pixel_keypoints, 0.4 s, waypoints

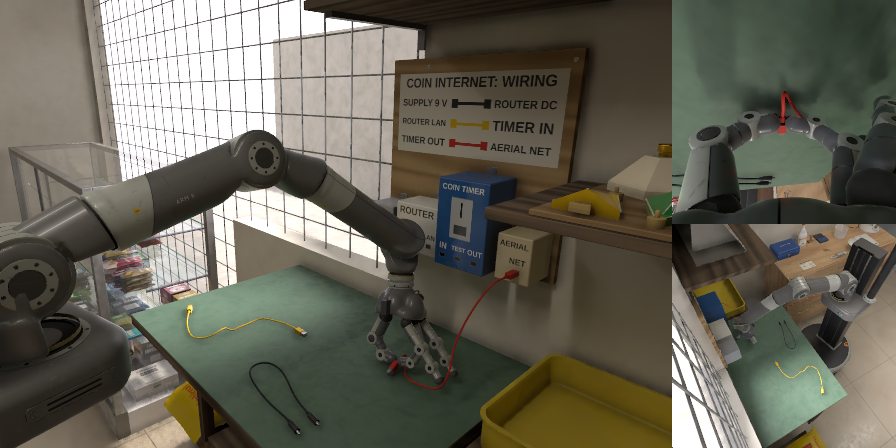R 139 317 1038, -4 100 0, 76 3 -65, 5, tips 0 -17 157, 30 117 163, 0 12 158, -30 117 164. Camera 1384, 0 -96 -27

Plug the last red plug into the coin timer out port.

R552619473550701461557702467t500518489i500487509m500473483r500488508
